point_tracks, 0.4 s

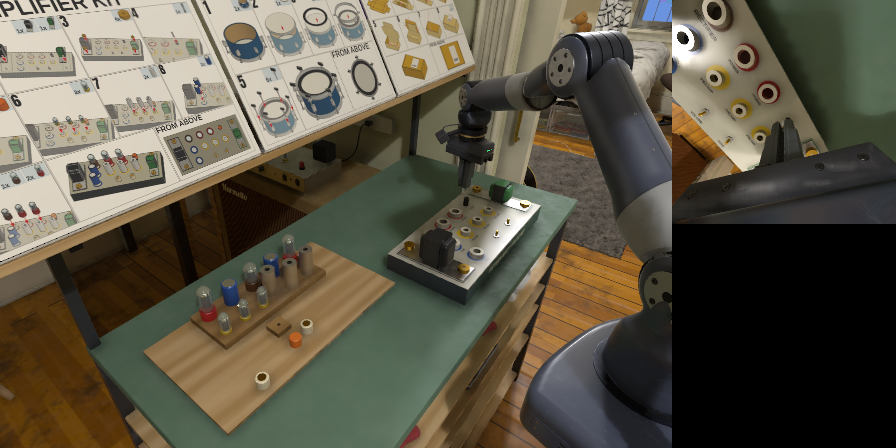R 334 -109 1122, 2 85 52, -59 -41 70, 5. Base. Camera 647, -2 -84 -54
0: (470.0, 137.3, 1.059)
1: (467.2, 183.0, 1.114)
2: (459.6, 179.6, 1.131)
base: (0.000, 0.000, 0.000)

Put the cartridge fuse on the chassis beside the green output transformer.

0: (474.5, 139.0, 1.078)
1: (470.9, 183.4, 1.134)
2: (464.8, 180.8, 1.148)
